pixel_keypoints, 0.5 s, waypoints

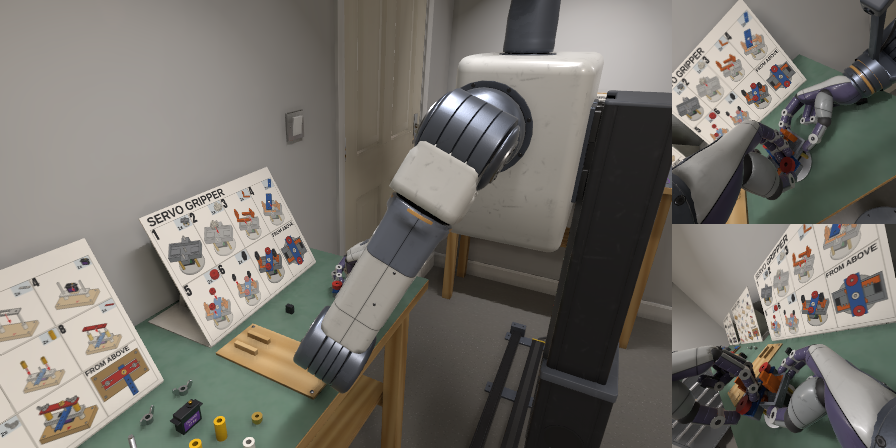R 44 142 1048, -15 62 -77, -99 -5 16, 47, tips 15 15 124, 24 77 125, 6 77 125, -10 43 56, -22 42 51. L 70 136 989, 1 92 40, 83 21 -52, 20, tips 15 -29 124, 24 -65 125, 7 -64 125, -10 -40 66, -21 -39 60. Base. Camera 596, -1 -92 -39

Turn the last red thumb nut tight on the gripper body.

R523537500528588501506586498t501514498i499492499m499494499r500499500l500499500 L531517500533592502527586498t501490497i499502500m500503499r500500497l501500498 B500500500
